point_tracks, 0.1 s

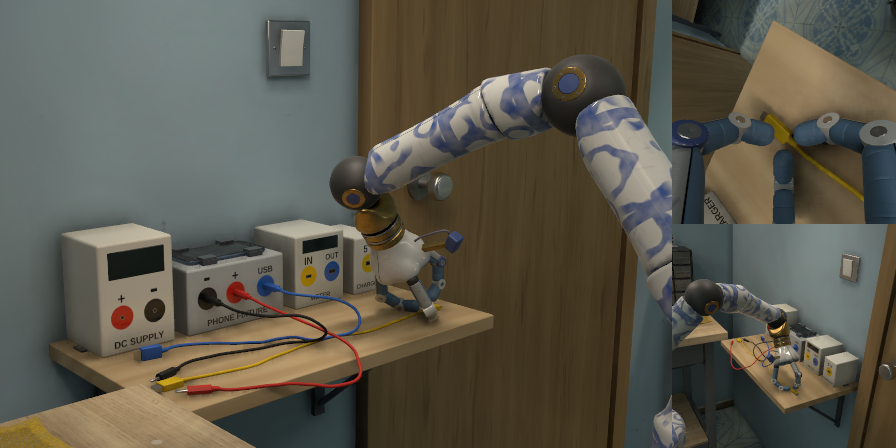R 138 127 1338, 44 73 53, -62 67 -41, 19, tips 0 -18 132, 15 9 133, -15 9 132. Base. Camera 398, 0 -98 -20
0: (394.3, 250.3, 1.275)
1: (433.6, 297.5, 1.346)
2: (418.6, 315.8, 1.330)
3: (0.000, -0.018, 0.132)
4: (0.015, 0.009, 0.133)
5: (-0.015, 0.009, 0.132)
base: (0.000, 0.000, 0.000)

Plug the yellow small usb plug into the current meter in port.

0: (393.4, 251.2, 1.275)
1: (431.8, 299.6, 1.345)
2: (419.0, 315.2, 1.331)
3: (0.000, -0.013, 0.132)
4: (0.011, 0.006, 0.133)
5: (-0.011, 0.007, 0.132)
